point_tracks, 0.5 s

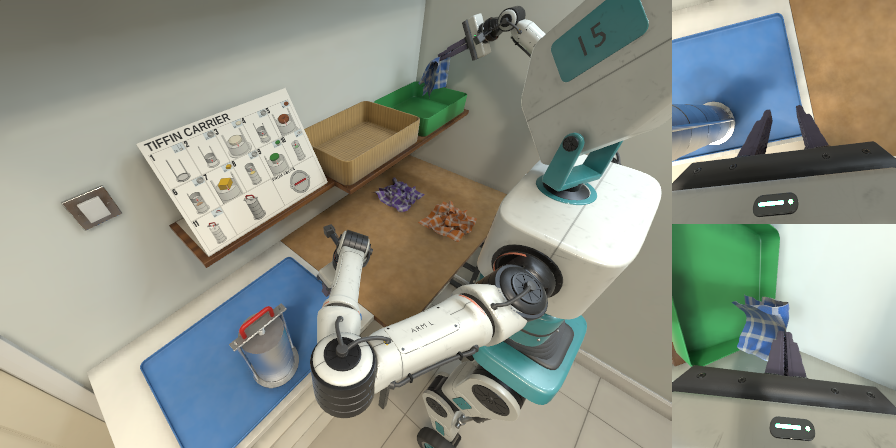R 408 -641 1172, -53 -2 85, -40 -88 -27, 3. L -8 181 894, -18 51 84, 75 -48 45, 46. Base. Camera 900, -5 -73 -69
0: (470.2, 39.6, 1.070)
1: (442.7, 58.0, 1.175)
2: (440.9, 52.0, 1.169)
10: (340.3, 269.3, 0.793)
11: (340.8, 278.7, 0.909)
12: (323.7, 291.6, 0.879)
base: (0.000, 0.000, 0.000)

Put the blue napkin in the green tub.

0: (455.5, 44.8, 1.111)
1: (429.0, 59.3, 1.212)
2: (427.6, 52.9, 1.204)
10: (340.3, 269.3, 0.793)
11: (340.8, 278.8, 0.909)
12: (323.7, 291.6, 0.879)
